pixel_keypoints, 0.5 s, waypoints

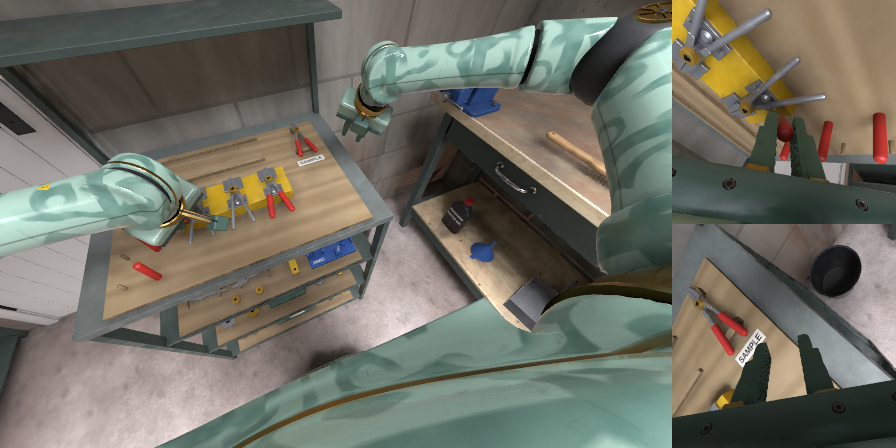R 43 -238 588, -21 10 97, 93 34 16, 29. L -313 -9 461, -36 13 93, -44 85 -29, 14. Base. Camera 483, 0 -56 -83

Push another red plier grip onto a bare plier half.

R531322500 L417539573399512529407502520 B500500500
